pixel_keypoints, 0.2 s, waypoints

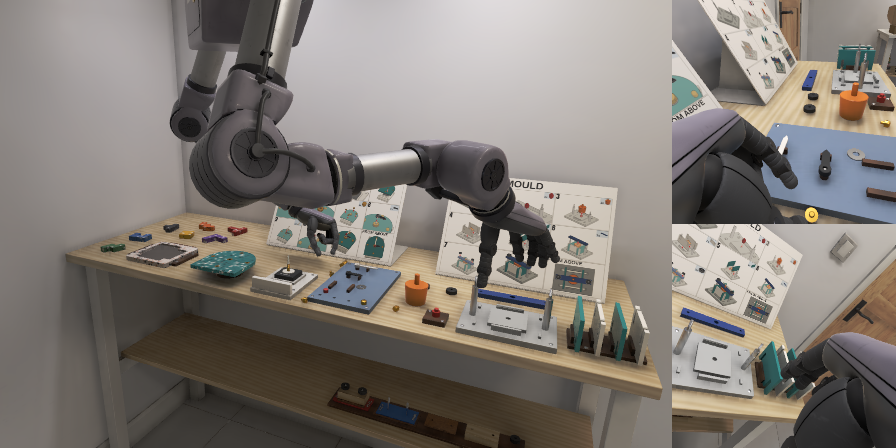R 280 74 790, 9 93 36, 80 -28 53, 96, tips 15 -12 123, 26 105 124, 5 106 125, -16 106 122, -40 102 103. L -28 74 1315, 12 95 -30, -99 9 -11, 12, tips 15 -27 125, 22 -65 126, 5 -44 74, -11 -40 66, -27 -37 59. Base. Camera 511, 2 -96 -28

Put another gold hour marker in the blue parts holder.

R670463500t500500500r500500500l500500500 L488478498485539501495539497t500500500i500500500m500500500r500500499l500500500 B500500500
